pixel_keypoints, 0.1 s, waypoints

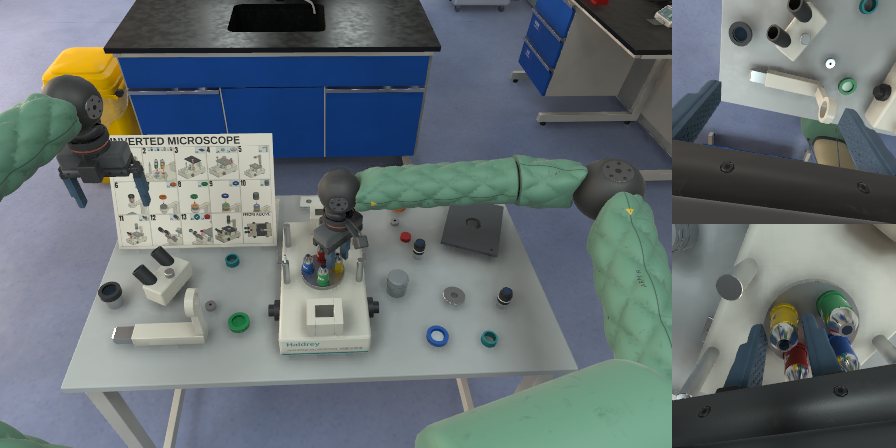R 3 81 1092, -2 71 71, -70 49 -51, 34. L -427 -47 902, -2 71 71, 100 -3 5, 110. Camera 950, 2 -71 -71

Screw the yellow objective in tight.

R502496500505539504495562497 L257386501313461501244463501
